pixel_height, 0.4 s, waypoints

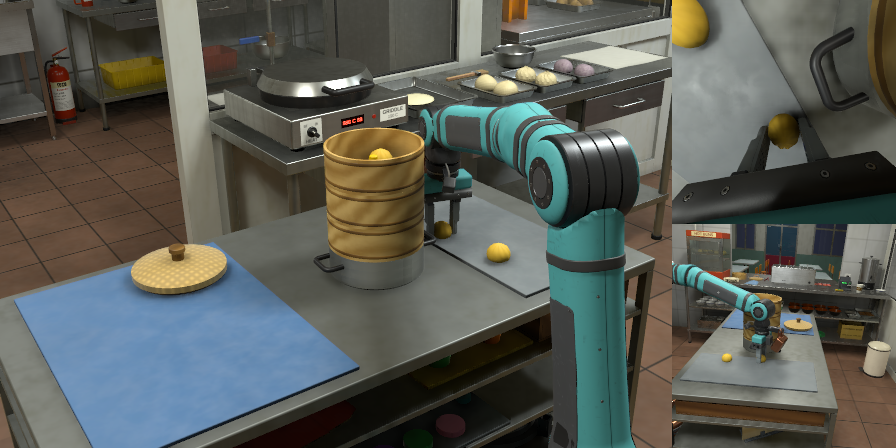R 190 712 1512, 0 100 0, -97 0 -25, 40. Base. Camera 736, -2 42 91, 100 4 0

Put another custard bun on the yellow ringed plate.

R441163170499487500499
